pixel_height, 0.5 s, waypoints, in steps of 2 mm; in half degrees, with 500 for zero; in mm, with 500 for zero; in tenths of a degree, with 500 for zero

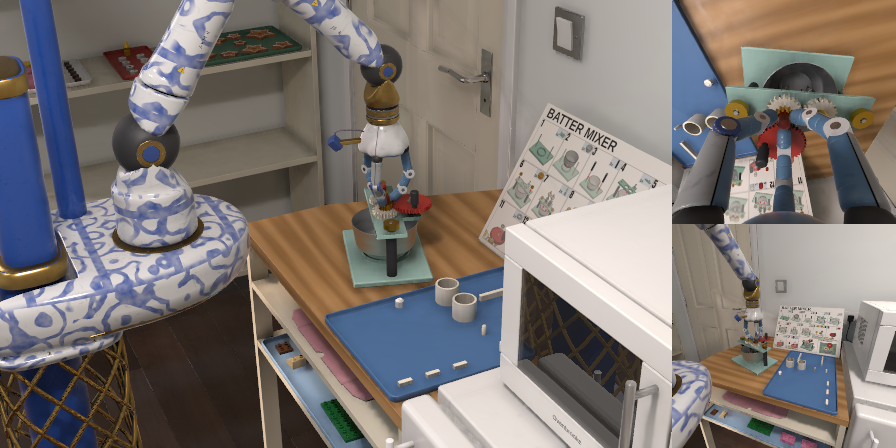R 59 803 1690, 1 100 1, 34 -1 94, 17, tips 0 -17 147, 14 8 147, -14 8 147. Base. Camera 1753, -2 45 89, 100 4 0

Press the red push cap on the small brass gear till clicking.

R384193475500500500483t500509498i489494496m512494495 B500501500
